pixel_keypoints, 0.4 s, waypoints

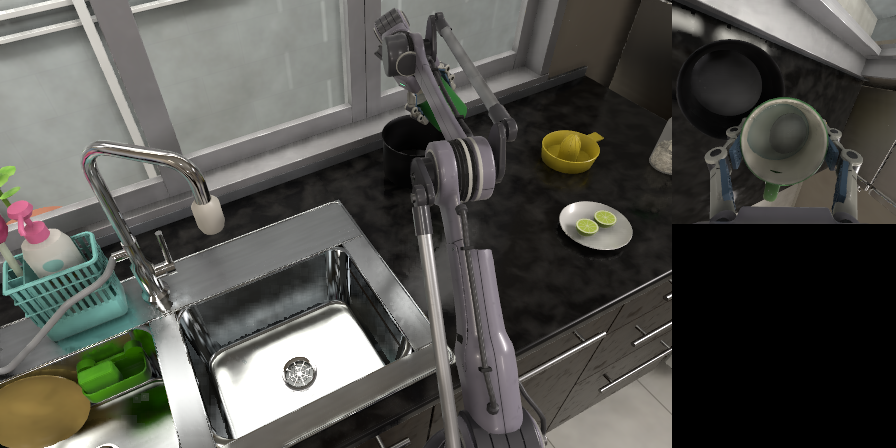R 208 -257 1029, 48 33 81, 62 -79 -5, 78. Camera 1616, -6 -70 -71

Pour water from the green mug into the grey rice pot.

R572270506584343502608290499
